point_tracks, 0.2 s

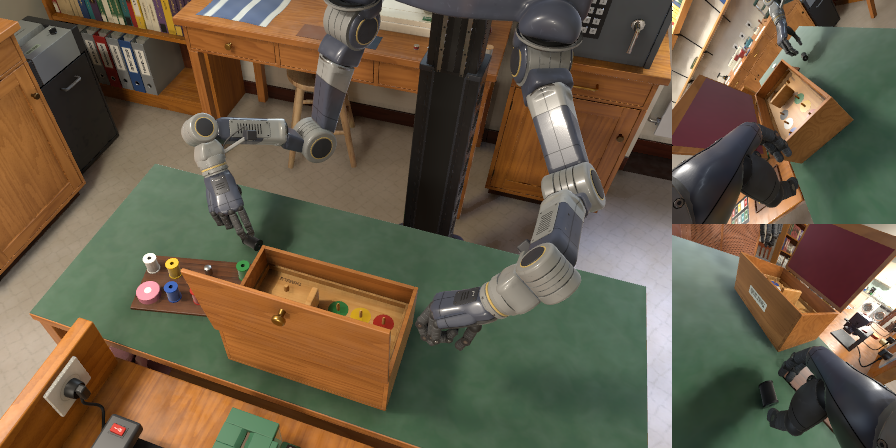R -213 0 1307, 22 67 71, 27 66 -70, 48, tips 15 15 124, 24 78 126, 6 78 125, -10 40 66, -21 39 59. L 191 199 962, -5 80 60, 93 25 -25, 30, tips 15 -24 124, 24 -70 126, 6 -69 125, -10 -40 66, -22 -39 60. Base. Camera 1040, -2 -67 -75
0: (225.7, 186.1, 1.222)
1: (241.8, 213.5, 1.331)
2: (246.3, 232.6, 1.283)
3: (0.015, 0.015, 0.124)
4: (0.024, 0.078, 0.126)
5: (0.006, 0.078, 0.125)
6: (-0.010, 0.040, 0.066)
7: (-0.021, 0.039, 0.059)
10: (458.8, 287.7, 0.890)
11: (460.2, 342.7, 0.956)
12: (431.5, 333.9, 0.969)
13: (0.015, -0.024, 0.124)
14: (0.024, -0.070, 0.126)
15: (0.006, -0.069, 0.125)
16: (-0.010, -0.040, 0.066)
17: (-0.022, -0.039, 0.060)
base: (0.000, 0.000, 0.000)

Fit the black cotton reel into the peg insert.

0: (220.3, 186.5, 1.225)
1: (242.3, 212.4, 1.333)
2: (243.2, 232.5, 1.285)
10: (458.9, 287.8, 0.890)
11: (460.2, 342.8, 0.956)
12: (431.6, 333.9, 0.969)
17: (-0.021, -0.039, 0.060)
